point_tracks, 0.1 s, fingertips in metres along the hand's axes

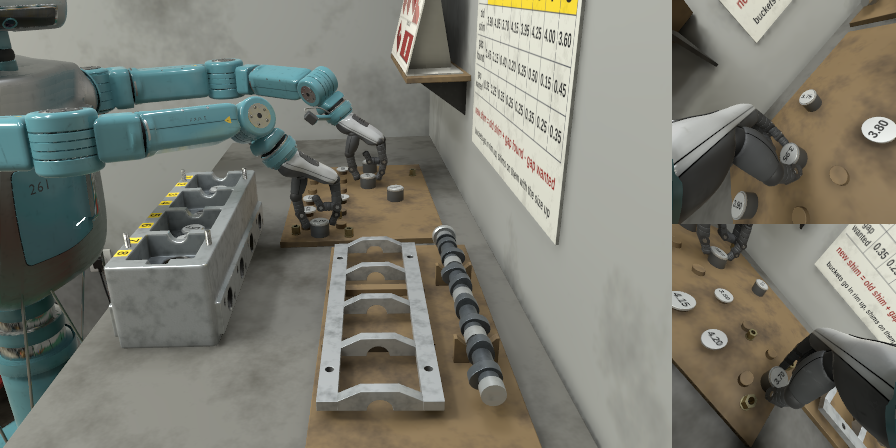R -30 -8 1055, 6 92 38, 99 -11 13, 20, tips 15 22 125, 15 71 126, 6 43 74. L 72 -111 1297, 6 93 37, -98 -1 19, 20, tips 15 -22 124, 15 -71 125, 7 -44 74. Base. Camera 430, -4 -93 -38
0: (313.7, 155.0, 1.009)
1: (307.6, 220.1, 1.052)
2: (329.2, 217.6, 1.057)
3 thumb: (0.015, 0.022, 0.125)
4 index: (0.015, 0.071, 0.126)
5 middle: (0.006, 0.043, 0.074)
10: (364.9, 120.2, 1.252)
11: (358.2, 173.4, 1.301)
12: (376.0, 173.4, 1.293)
13 thumb: (0.015, -0.022, 0.124)
14 index: (0.015, -0.071, 0.125)
15 middle: (0.007, -0.044, 0.074)
base: (0.000, 0.000, 0.000)

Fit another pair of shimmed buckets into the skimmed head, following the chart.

0: (313.7, 155.9, 1.009)
1: (312.4, 220.4, 1.053)
2: (324.5, 219.1, 1.056)
3 thumb: (0.016, 0.035, 0.122)
4 index: (0.016, 0.060, 0.123)
5 middle: (0.006, 0.043, 0.071)
10: (364.8, 120.7, 1.253)
11: (362.0, 173.9, 1.300)
12: (372.0, 173.8, 1.296)
13 thumb: (0.016, -0.033, 0.122)
14 index: (0.016, -0.061, 0.123)
15 middle: (0.007, -0.044, 0.071)
